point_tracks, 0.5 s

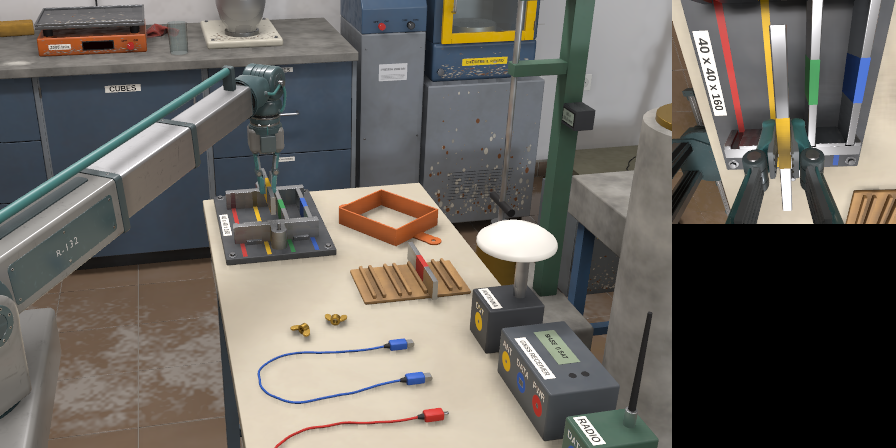R -148 -83 1797, 0 91 42, 98 -9 19, 10. Base. Camera 804, 0 -90 -43
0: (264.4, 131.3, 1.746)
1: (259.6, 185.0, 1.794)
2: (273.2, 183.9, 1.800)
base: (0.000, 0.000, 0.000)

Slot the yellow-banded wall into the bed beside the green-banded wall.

0: (255.2, 133.7, 1.773)
1: (252.7, 186.3, 1.822)
2: (261.8, 185.5, 1.826)
